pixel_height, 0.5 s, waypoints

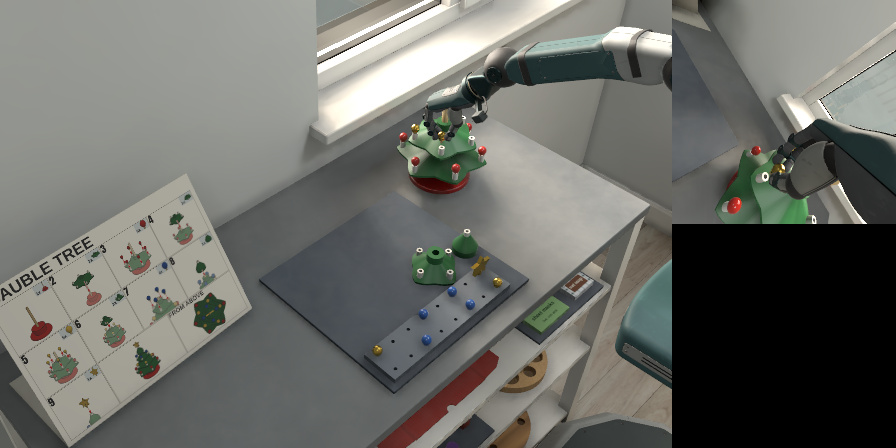R 227 1026 1373, 6 99 10, -85 0 52, 10, tips 15 36 124, 24 61 125, 6 61 125. Camera 1195, 0 68 73, 100 0 0

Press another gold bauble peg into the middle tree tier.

R443135163500500500490t502519493i498490497m500492497
